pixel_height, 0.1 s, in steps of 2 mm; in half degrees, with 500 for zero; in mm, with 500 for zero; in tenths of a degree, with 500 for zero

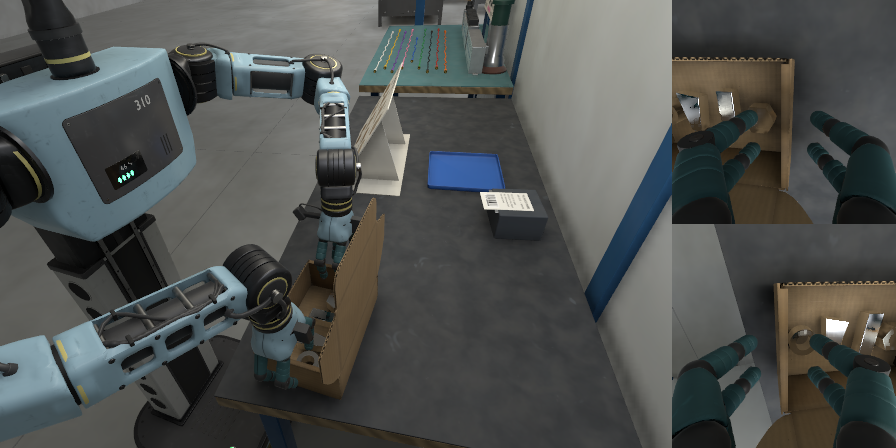R -109 556 353, 5 99 11, 34 -12 93, 49, tips 19 -33 131, 19 32 131, -19 33 131, -19 -33 131. L -29 556 570, -4 99 -11, 34 12 93, 49, tips 19 33 131, 19 -33 132, -19 -33 131, -19 33 131. Base. Camera 1435, -4 62 79, 100 6 0

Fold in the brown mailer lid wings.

R285356450503499500506t500497500i500504500m500503500r500496500 L336255452498500501501i500500500m500500500r500500500 B500500500
